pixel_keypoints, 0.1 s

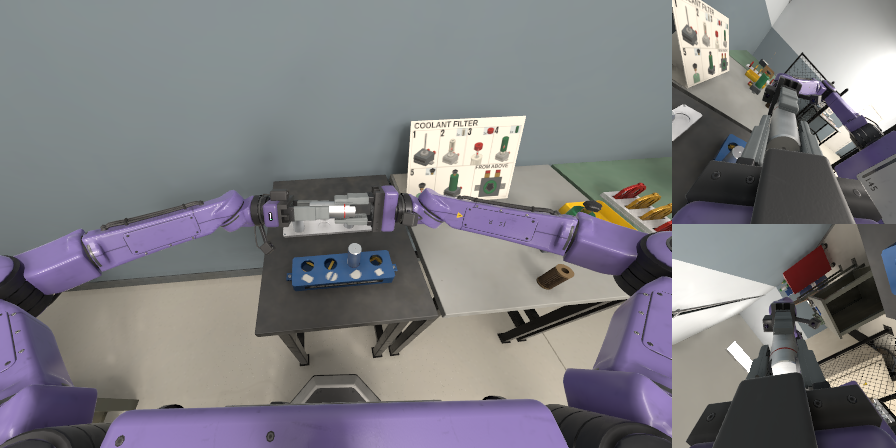R 8 -33 505, -100 2 -1, 1 88 47, 37. L -27 -32 503, 100 -2 1, 2 33 -95, 39. Camera 637, 0 -64 -77

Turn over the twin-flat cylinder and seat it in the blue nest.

R555476500503462504503491495 L434478500487480531488474472
